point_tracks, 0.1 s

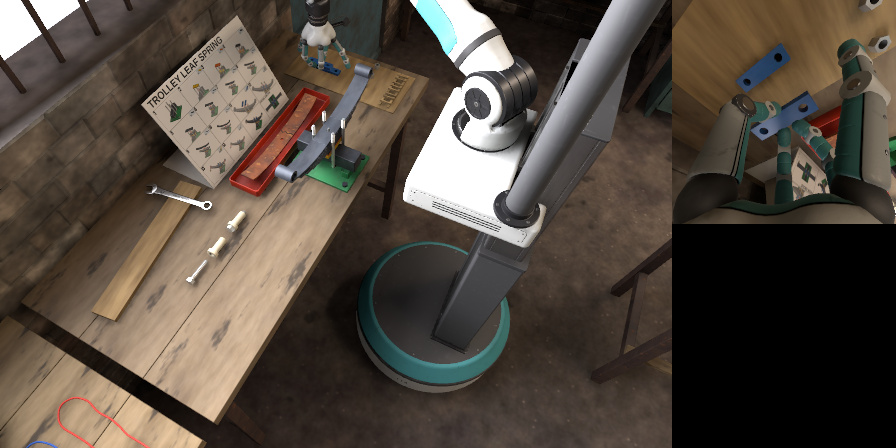R -54 -537 1510, 0 53 85, -46 75 -47, 22, tips 0 -20 145, 89 -29 145, 11 15 145, -11 15 145, -92 -30 144. Base. Camera 1923, 0 -53 -85
0: (317.4, 28.7, 1.409)
1: (321.7, 57.4, 1.520)
2: (315.7, 64.7, 1.500)
3: (0.000, -0.020, 0.145)
4: (0.089, -0.029, 0.145)
5: (0.011, 0.015, 0.145)
6: (-0.011, 0.015, 0.145)
7: (-0.092, -0.030, 0.144)
base: (0.000, 0.000, 0.000)

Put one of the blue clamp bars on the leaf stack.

0: (316.7, 12.3, 1.362)
1: (320.1, 44.5, 1.470)
2: (316.1, 49.2, 1.457)
3: (0.000, -0.007, 0.138)
4: (0.089, -0.028, 0.145)
5: (0.009, 0.004, 0.140)
6: (-0.008, 0.006, 0.140)
base: (0.000, 0.000, 0.001)
